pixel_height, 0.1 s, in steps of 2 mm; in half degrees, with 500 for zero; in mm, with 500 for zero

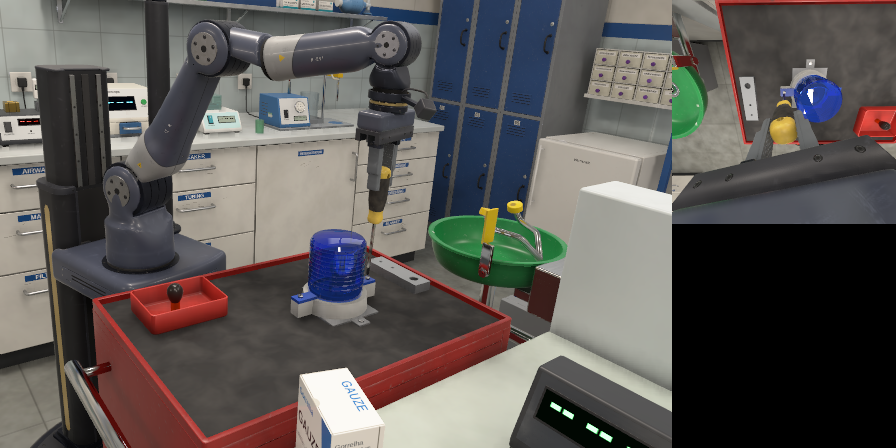R 92 246 958, -1 100 2, -58 1 -81, 31. Camera 1358, 2 33 95, 100 -7 0

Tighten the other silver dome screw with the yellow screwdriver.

R380179556501443499491
